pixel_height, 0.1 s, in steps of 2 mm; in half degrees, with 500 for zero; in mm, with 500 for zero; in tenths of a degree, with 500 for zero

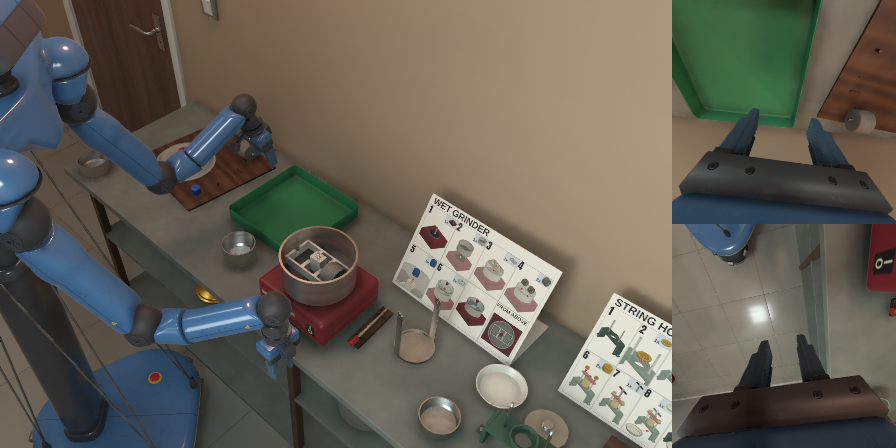R -133 1360 916, 0 100 0, 70 0 71, 36. L -225 1305 1671, 20 97 17, -67 1 75, 68. Base. Camera 2278, 0 69 72, 100 0 0

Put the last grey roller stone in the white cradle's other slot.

R280366459 L259148484500501501500 B500500500
